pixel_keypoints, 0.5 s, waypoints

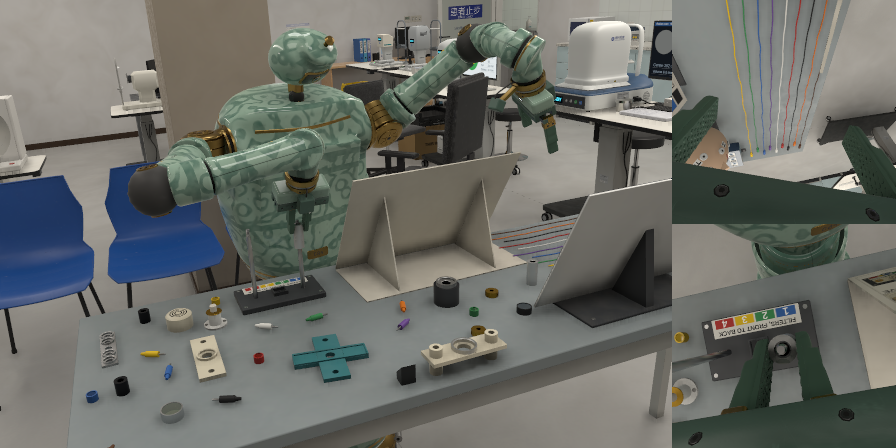R -83 4 1293, -10 72 69, 93 -18 32, 22. L 450 -200 1312, 37 68 63, -21 -60 78, 110. Base. Camera 603, -7 -94 -34

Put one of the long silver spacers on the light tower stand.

R468499524461558525469555519 L692297500 B500500500
